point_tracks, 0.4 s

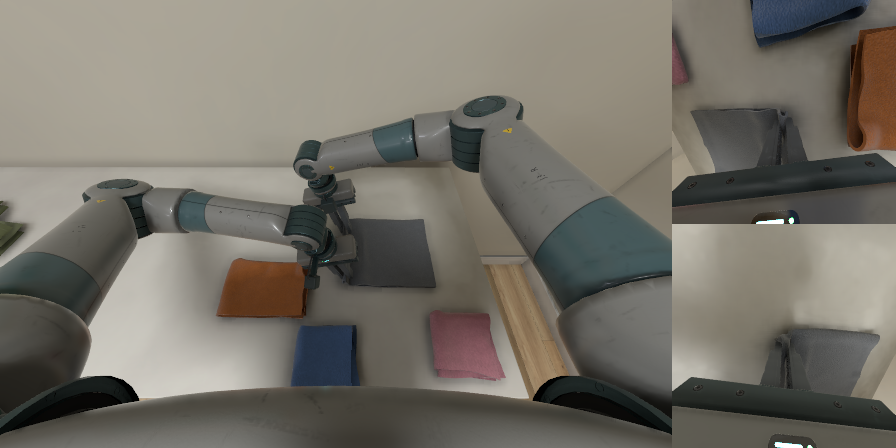R 28 11 784, 32 59 74, 95 -18 -27, 10. L 26 131 700, 32 48 82, -95 18 27, 9. Base. Head 0 55. Camera 1488, 0 -57 -82
0: (331.1, 200.1, 0.696)
1: (339.7, 227.5, 0.788)
2: (349.3, 225.7, 0.780)
10: (329.8, 255.1, 0.602)
11: (339.7, 273.0, 0.704)
12: (350.1, 271.6, 0.696)
base: (0.000, 0.000, 0.000)
head: (0.000, 0.960)

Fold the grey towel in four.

0: (337.7, 194.5, 0.678)
1: (346.5, 223.1, 0.770)
2: (354.8, 221.5, 0.763)
10: (337.1, 250.5, 0.585)
11: (346.9, 269.5, 0.686)
12: (356.3, 268.2, 0.680)
head: (0.000, 0.959)
